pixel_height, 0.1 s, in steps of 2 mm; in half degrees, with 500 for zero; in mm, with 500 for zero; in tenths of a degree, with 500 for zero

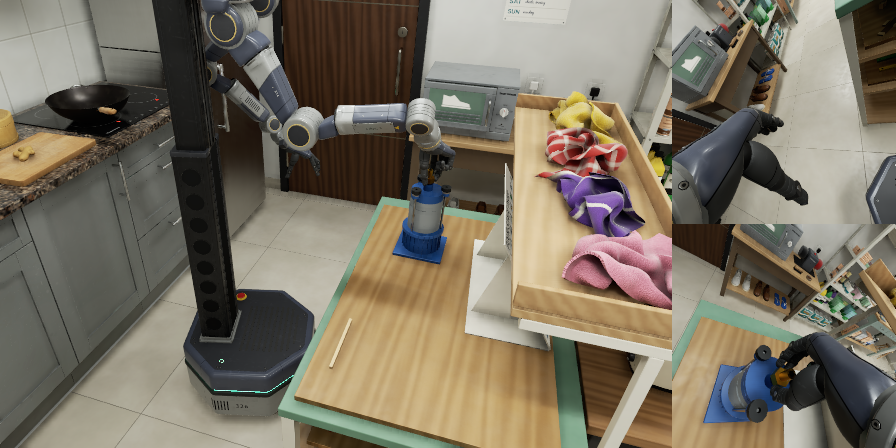R 268 609 1218, 0 100 0, 64 0 77, 27, tips 15 25 125, 24 68 125, 6 66 126, -10 40 64, -21 39 59. L -115 858 1734, 0 100 0, -97 0 -26, 96, tips 15 12 123, 21 -106 124, 4 -106 125, -13 -107 122, -28 -104 102. Base. Camera 1655, 1 53 85, 100 -2 0

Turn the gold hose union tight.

R428177523500486500493t500502500i500495500m500496500r500500502l500500501 L302173398
